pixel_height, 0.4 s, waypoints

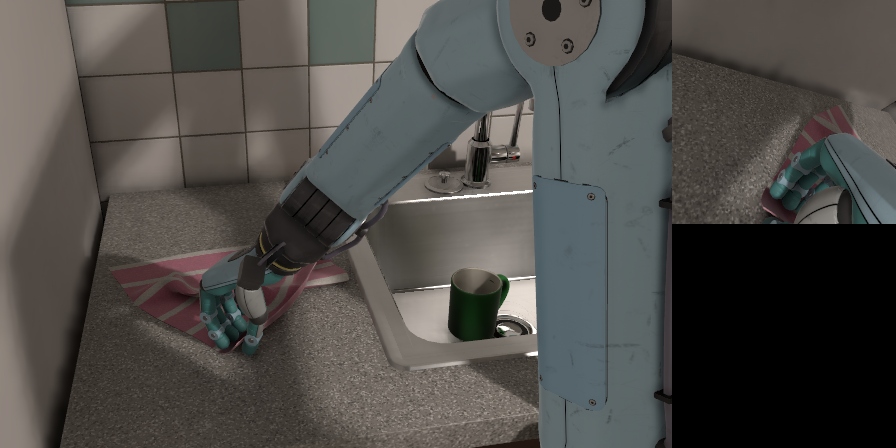R -116 539 681, 0 100 0, -89 0 45, 15, tips 15 31 125, 21 63 126, 4 61 125, -13 59 122, -27 63 109. Camera 724, 0 49 87, 100 0 0

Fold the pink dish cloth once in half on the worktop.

R234340181499500499485t500508500i500492500m500492500r500490499l500493500
